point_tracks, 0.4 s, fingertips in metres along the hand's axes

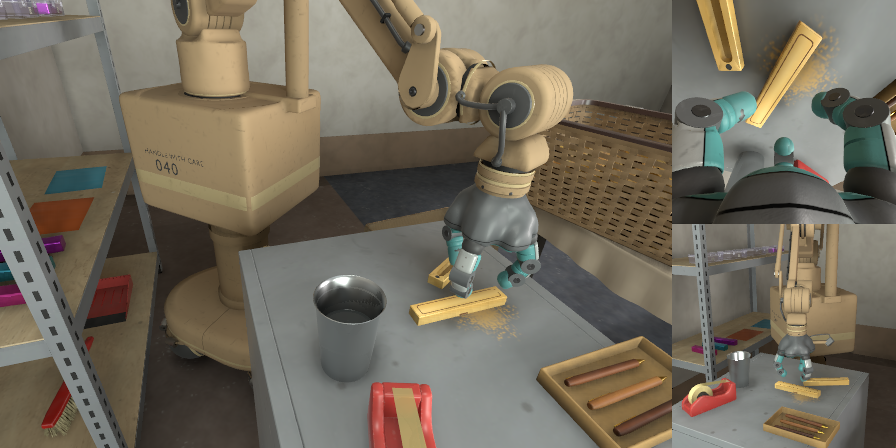R 186 62 492, -5 87 49, 34 48 -81, 57, tips 0 -39 119, 34 19 119, -34 19 119. Camera 366, 4 -87 -49
0: (499.2, 186.9, 0.433)
1: (457.8, 254.0, 0.523)
2: (495.3, 287.7, 0.461)
3 thumb: (0.000, -0.039, 0.119)
4 index: (0.034, 0.019, 0.119)
5 middle: (-0.034, 0.019, 0.119)

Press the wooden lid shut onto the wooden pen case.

0: (501.5, 190.3, 0.434)
1: (460.7, 256.5, 0.525)
2: (498.5, 290.8, 0.461)
